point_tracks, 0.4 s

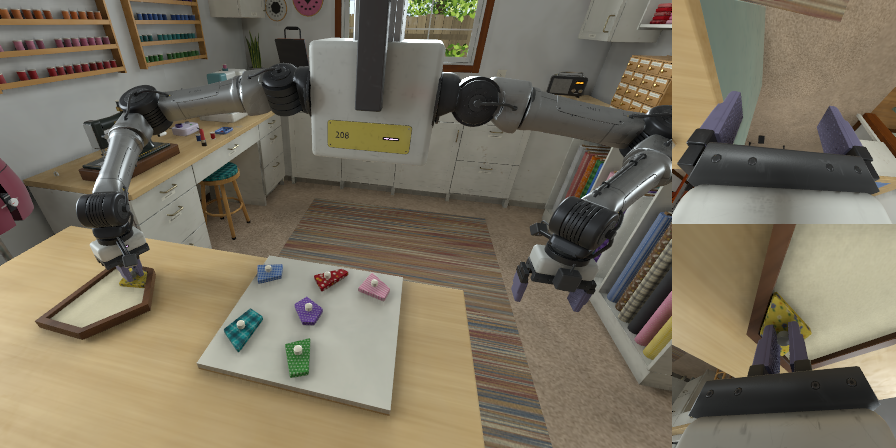R -496 117 775, 0 85 53, -59 43 -68, 14. L 420 144 639, -1 84 54, 97 14 -20, 94. Base. Camera 1398, 1 -84 -54
0: (112.6, 229.8, 0.711)
1: (137.9, 267.4, 0.787)
2: (123.3, 274.9, 0.763)
10: (568.7, 246.6, 0.575)
11: (576.7, 300.2, 0.627)
12: (513.8, 289.7, 0.651)
base: (0.000, 0.000, 0.000)

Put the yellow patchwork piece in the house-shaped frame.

0: (112.5, 229.9, 0.711)
1: (140.6, 266.1, 0.791)
2: (120.5, 276.5, 0.759)
10: (568.8, 246.5, 0.574)
11: (576.8, 300.2, 0.627)
12: (513.9, 289.6, 0.650)
